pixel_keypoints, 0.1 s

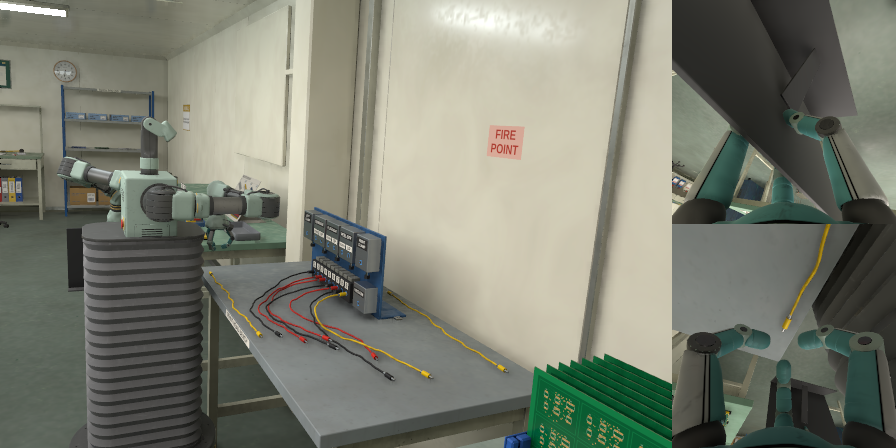R -484 99 2260, -9 95 30, -96 0 -28, 34, tips 0 -25 133, 22 13 133, -22 12 133. L -1046 68 2657, -17 90 39, 40 43 -81, 0, tips 0 7 146, 5 -6 146, -4 -6 145. Base. Camera 650, 6 -98 -18

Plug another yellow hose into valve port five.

R376492502380534501370534501t500501500i500500500m499500500 L282485499283524491281513508t500463468i460527451m538526454 B500500500
